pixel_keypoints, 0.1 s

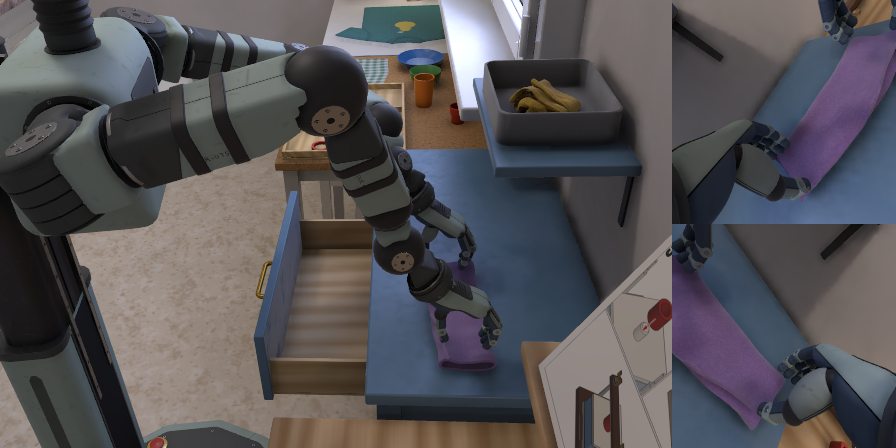R 193 167 995, 6 83 55, 100 -6 -3, 46, tips 12 10 104, 18 68 105, 4 69 105, -11 69 102. L 191 65 1160, 4 83 56, -98 -8 19, 46, tips 13 -10 105, 18 -69 105, 4 -69 106, -10 -69 102. Base. Camera 1537, -6 -83 -56

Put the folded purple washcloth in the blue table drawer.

R631571501603666501650663501t500500500i500500500m500499500r500499500 L611468501587552501628557500t500500500i500501501r500500500 B500500500
